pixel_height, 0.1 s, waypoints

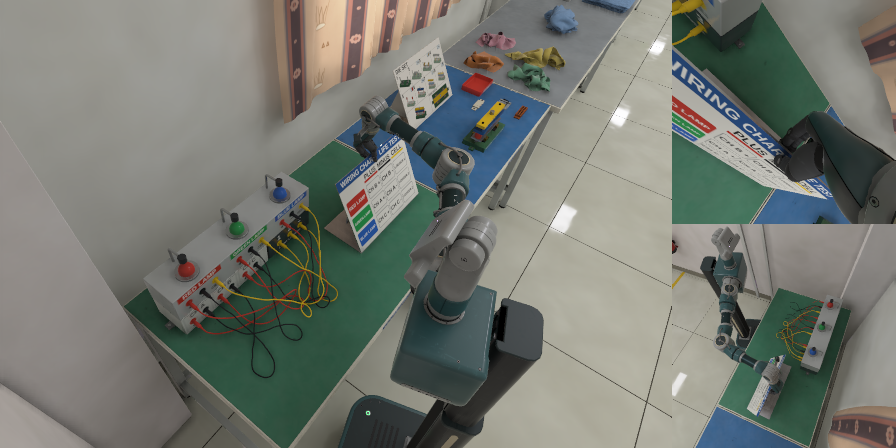R 179 1008 1178, 52 85 -10, -69 49 54, 0, tips 15 38 123, 21 50 124, 5 51 124, -13 50 122, -27 51 109. Base. Camera 1249, 4 76 65, 100 -5 0

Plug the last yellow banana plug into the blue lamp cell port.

R365159240500494499500t505535481i498481490m500494496r501493496l500499500 B500500500
